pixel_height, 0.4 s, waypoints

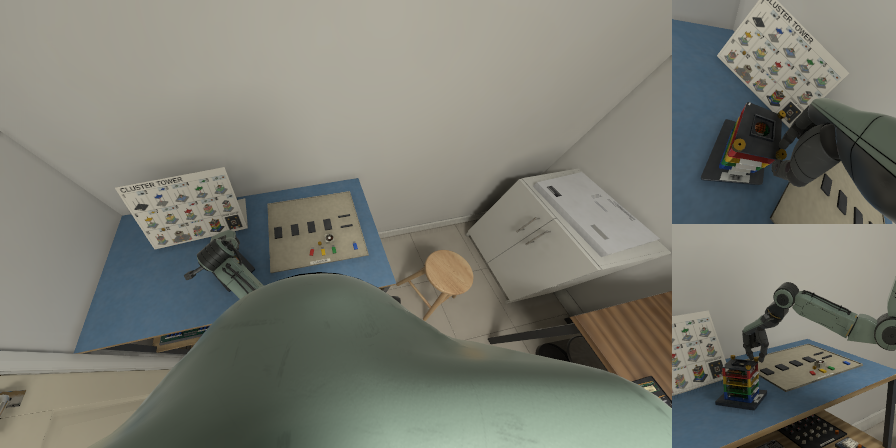R -393 783 346, 1 100 0, -47 0 88, 11, tips 19 35 148, 21 77 150, 8 54 76, -14 52 68. Base. Camera 941, 0 85 53, 100 0 0

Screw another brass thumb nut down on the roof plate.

R231255159500441500499t500500501i499501500m500499508r501497510 B500500500
